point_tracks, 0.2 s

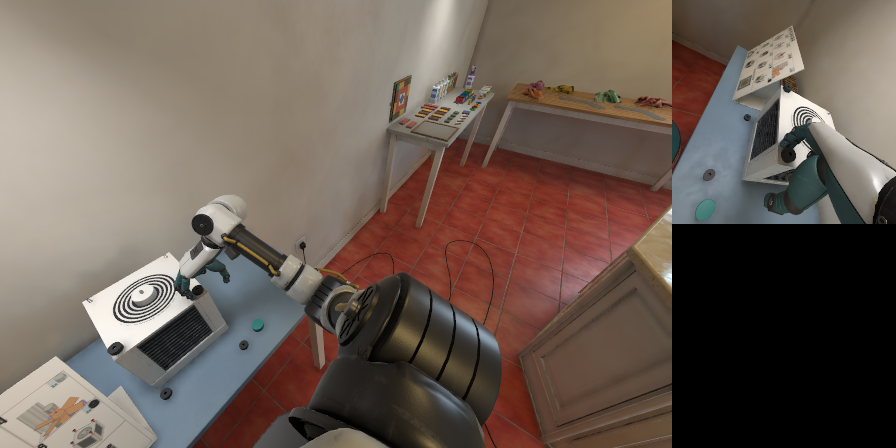R -329 162 670, 0 74 67, -86 34 -38, 72, tips 15 5 124, 24 89 126, 8 94 125, -10 40 66, -21 39 60. Base. Head -64 42. Camera 795, 0 -74 -67
0: (190.8, 255.0, 0.590)
1: (226.1, 277.9, 0.688)
2: (189.0, 293.2, 0.653)
3: (0.015, 0.005, 0.124)
4: (0.024, 0.089, 0.126)
5: (0.008, 0.094, 0.125)
6: (-0.010, 0.040, 0.066)
7: (-0.021, 0.039, 0.060)
base: (0.000, 0.000, 0.000)
head: (-1.115, 0.734)

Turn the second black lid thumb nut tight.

0: (189.7, 249.4, 0.603)
1: (224.5, 272.6, 0.701)
2: (188.1, 287.4, 0.667)
3: (0.015, 0.004, 0.124)
4: (0.024, 0.088, 0.126)
5: (0.006, 0.093, 0.125)
head: (-1.113, 0.733)
